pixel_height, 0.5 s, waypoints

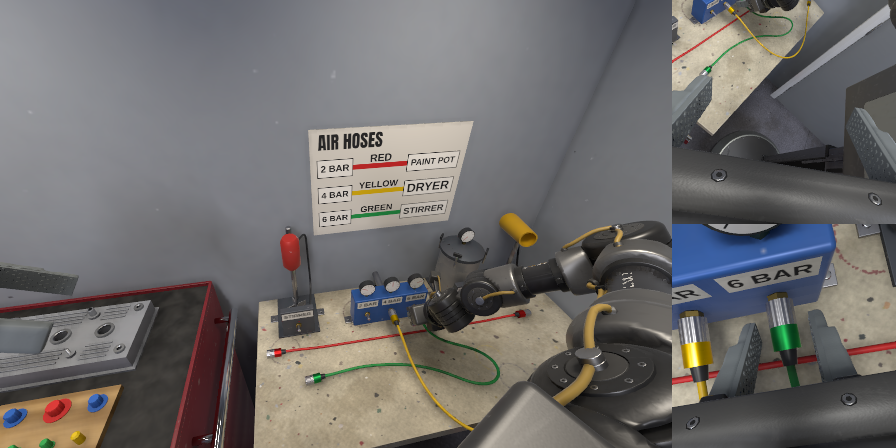R 238 678 546, -7 80 60, 98 -5 19, 40. L -252 200 170, 76 56 32, 56 -34 -75, 110. Base. Camera 736, 0 56 83, 100 0 0

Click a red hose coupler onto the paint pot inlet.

R440309094501534501500 L046304535500500500500 B500500500
